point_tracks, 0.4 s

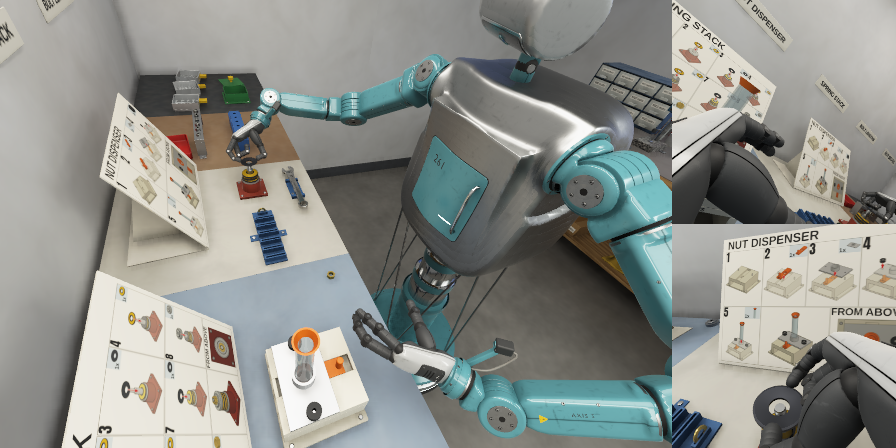R -272 -192 936, 19 98 -1, -93 18 -32, 28, tips 16 17 108, 16 75 108, 6 45 64. L 94 160 552, -40 -62 68, 88 -4 47, 96, tips 15 12 123, 21 -106 124, 4 -106 125. Base. Camera 641, 10 -72 -69
0: (240.9, 123.8, 0.937)
1: (255.8, 160.6, 0.944)
2: (240.1, 162.3, 0.928)
3: (0.016, 0.017, 0.108)
4: (0.016, 0.075, 0.108)
5: (0.006, 0.045, 0.064)
10: (425.0, 372.4, 0.471)
11: (409.9, 304.5, 0.580)
12: (359.5, 316.0, 0.525)
13: (0.015, 0.012, 0.123)
14: (0.021, -0.106, 0.124)
15: (0.004, -0.106, 0.125)
base: (0.000, 0.000, 0.000)

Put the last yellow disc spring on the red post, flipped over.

0: (241.4, 128.6, 0.946)
1: (253.8, 165.3, 0.952)
2: (243.2, 166.5, 0.941)
3: (0.014, 0.020, 0.107)
4: (0.017, 0.068, 0.105)
10: (425.1, 372.4, 0.471)
11: (409.9, 304.5, 0.580)
12: (359.6, 316.0, 0.524)
